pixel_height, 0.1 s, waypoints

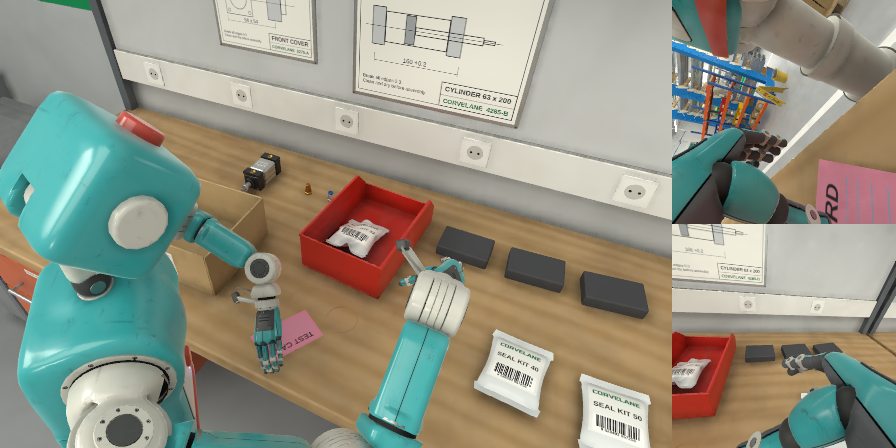R 129 498 455, -34 71 62, 88 0 47, 63, tips 10 -8 81, 16 69 82, 4 70 83, -6 27 43, -14 26 39. L -126 748 480, 21 96 -17, 9 15 98, 60, tips 10 4 82, 14 -65 83, 2 -66 83, -8 -66 81, -19 -65 69. Camera 777, 0 66 75, 100 1 0

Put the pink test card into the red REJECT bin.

R424272279500500499499t500500500i500500500m500500500r500500500l500500500 L271353023501499499500t500500500i500501500m500500500r500500500l500500500
